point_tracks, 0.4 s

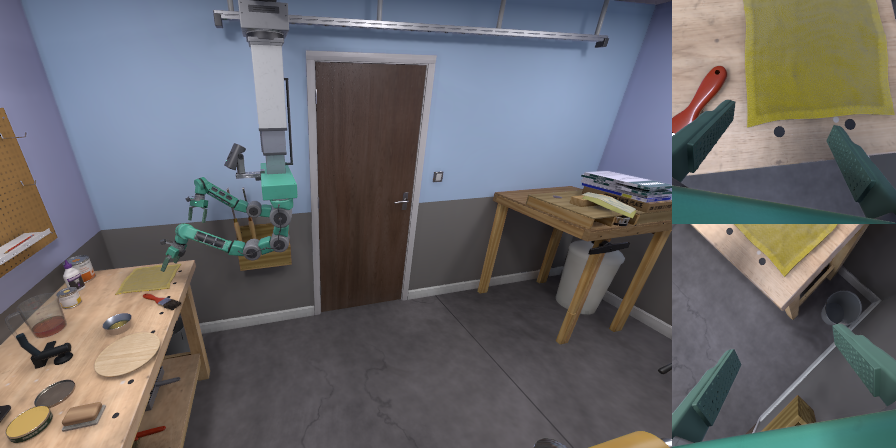R -936 -28 1960, -14 99 2, -95 -14 30, 104. L -959 237 1680, -51 81 28, 8 -28 96, 104. Base. Camera 1989, 0 -92 -40
0: (198.2, 201.1, 1.958)
1: (203.3, 220.0, 1.941)
2: (188.5, 217.5, 1.978)
10: (176.2, 247.7, 1.647)
11: (175.1, 259.7, 1.739)
12: (161.7, 268.7, 1.621)
base: (0.000, 0.000, 0.000)

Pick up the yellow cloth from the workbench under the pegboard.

10: (168.8, 248.2, 1.701)
11: (162.3, 258.6, 1.779)
12: (153.9, 268.5, 1.664)
